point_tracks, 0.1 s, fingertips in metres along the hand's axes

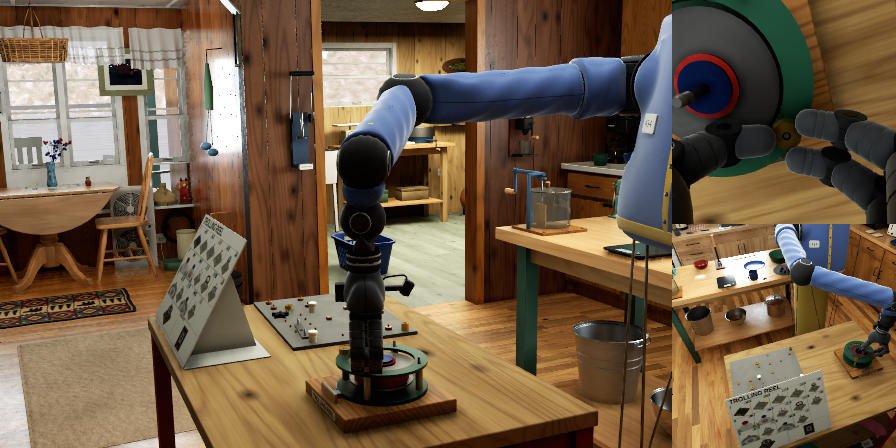R 52 249 1305, 3 98 20, 0 20 -98, 10, tips 0 -17 158, 15 17 160, -15 12 158. Base. Camera 1396, -3 -99 -17
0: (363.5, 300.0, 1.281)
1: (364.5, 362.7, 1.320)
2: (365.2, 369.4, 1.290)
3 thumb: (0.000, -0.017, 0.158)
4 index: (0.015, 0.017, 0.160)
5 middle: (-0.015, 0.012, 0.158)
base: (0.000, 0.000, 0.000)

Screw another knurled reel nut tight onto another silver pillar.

0: (363.2, 300.7, 1.280)
1: (368.1, 364.8, 1.312)
2: (363.4, 369.0, 1.295)
3 thumb: (0.000, -0.012, 0.156)
4 index: (0.015, 0.014, 0.159)
